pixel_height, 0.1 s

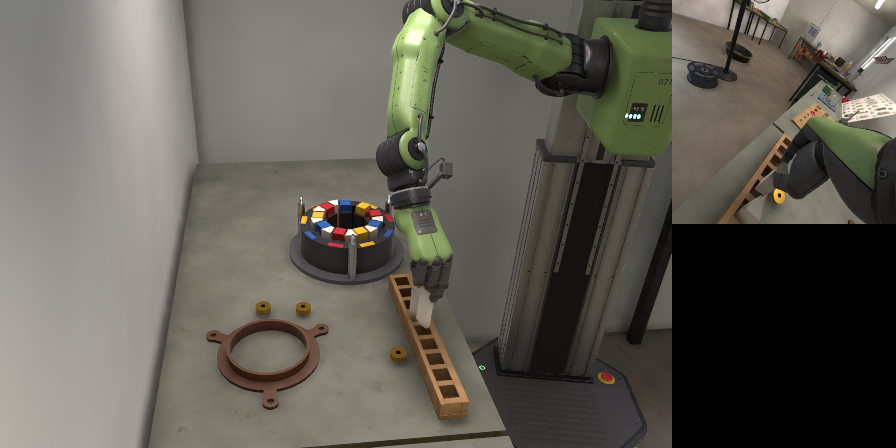R 163 602 827, 1 100 0, 31 0 -95, 5, tips 15 34 124, 16 64 125, 7 44 64, -10 42 56. Base. Camera 725, 1 50 86, 100 -2 0

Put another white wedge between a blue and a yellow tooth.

R429275148500500500495t505538480i507461480m500500500r500500500 B500500500
